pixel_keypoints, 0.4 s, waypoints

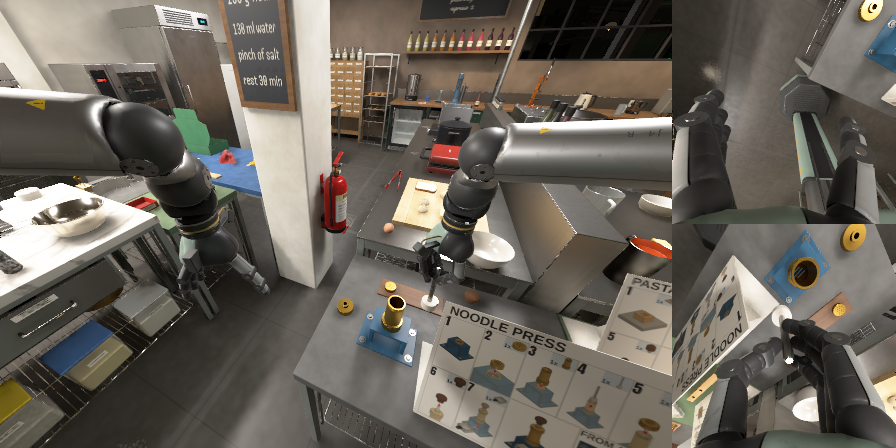R 243 124 535, 1 81 58, -46 -52 72, 7, tips 0 -11 144, 23 7 146, 0 14 147, -23 6 146. L -221 126 455, 0 81 59, 100 5 -7, 126, tips 0 76 145, 23 -74 147, 0 -74 147, -23 -74 147. Base. Camera 715, 0 -81 -59

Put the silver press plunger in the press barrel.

R579505488571569495566560485t500504498i500501500m500493498r500500500 L371524499426594500357587500 B500500500
